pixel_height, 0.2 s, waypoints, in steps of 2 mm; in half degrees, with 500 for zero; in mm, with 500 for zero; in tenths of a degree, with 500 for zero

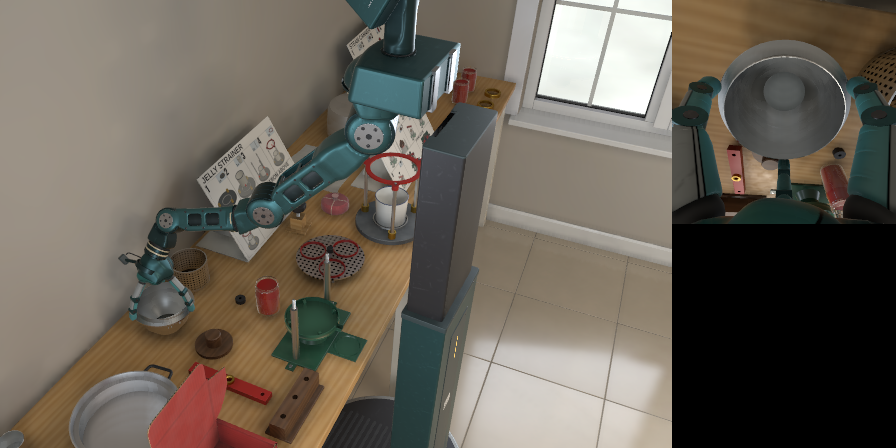R -459 1251 1287, 0 100 0, 74 0 67, 148, tips 0 -85 152, 73 42 152, -74 42 152. Base. Camera 2144, 0 61 79, 100 0 0

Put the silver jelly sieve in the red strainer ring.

R161299447500500500500t500502501i498499501m502499501
